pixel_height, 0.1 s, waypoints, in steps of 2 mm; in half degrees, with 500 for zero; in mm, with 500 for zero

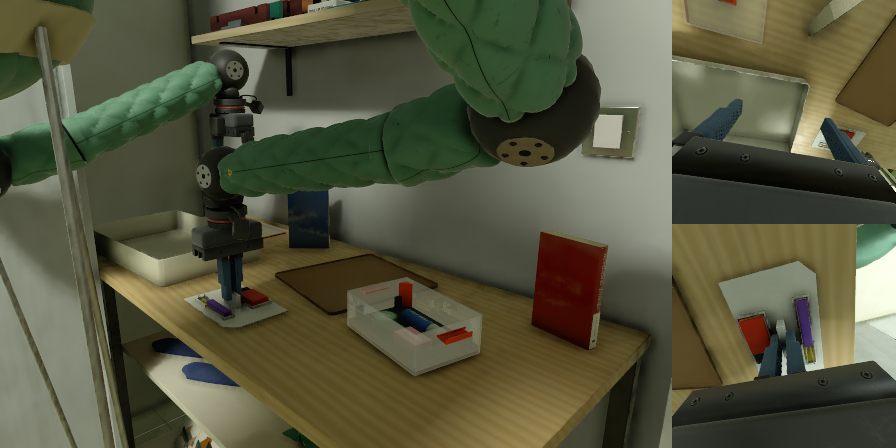R -186 327 797, 0 100 0, -76 0 -65, 8. L -229 152 1089, 0 100 0, 68 0 -74, 110. Camera 1097, 0 25 97, 100 1 0

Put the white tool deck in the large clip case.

R239271404500527500492 L233168472500500500500
